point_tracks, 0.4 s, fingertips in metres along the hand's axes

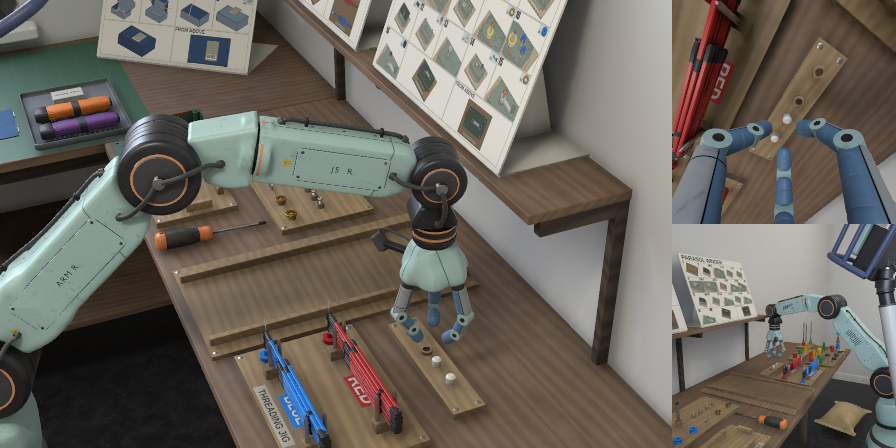R 138 147 1409, 4 85 52, 92 -23 31, 32, tips 0 -24 147, 21 12 147, -21 12 147. Base. Camera 952, -4 -85 -53
0: (433.0, 256.3, 1.347)
1: (415.6, 331.9, 1.401)
2: (448.2, 322.1, 1.417)
3 thumb: (0.000, -0.024, 0.147)
4 index: (0.021, 0.012, 0.147)
5 middle: (-0.021, 0.012, 0.147)
base: (0.000, 0.000, 0.000)

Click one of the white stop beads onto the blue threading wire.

0: (436.5, 260.6, 1.353)
1: (419.5, 335.6, 1.408)
2: (452.3, 325.8, 1.423)
5 middle: (-0.021, 0.013, 0.147)
